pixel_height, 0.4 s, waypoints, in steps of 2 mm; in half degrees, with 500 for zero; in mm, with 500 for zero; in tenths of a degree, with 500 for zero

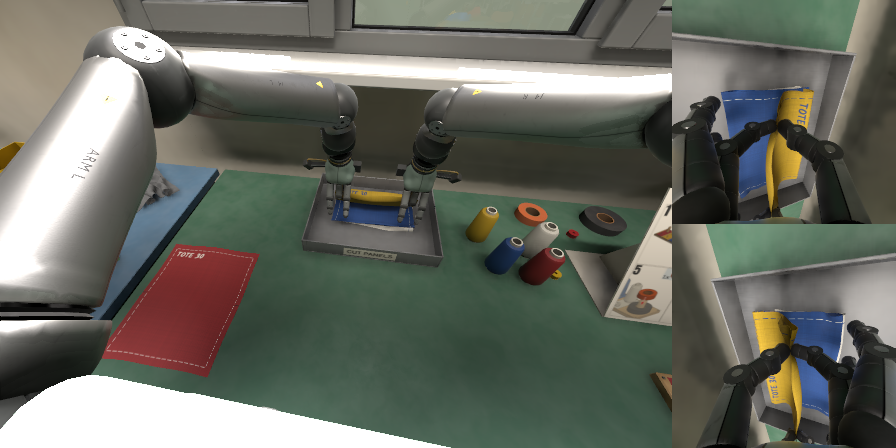R 215 482 538, 6 94 33, -15 33 -93, 0, tips 0 -2 144, 23 77 145, 0 14 144, -23 78 145. L 17 484 572, 6 94 33, 15 -34 93, 0, tips 0 1 144, 23 -78 145, 0 -15 144, -23 -83 143. Base. Camera 1374, 0 75 66, 100 0 0

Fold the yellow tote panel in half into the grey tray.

R408205435490500501500t500520488i500501500m500472486r500500500 L340197434491500502500t500480488i500499500m500528486r500495496 B500500500
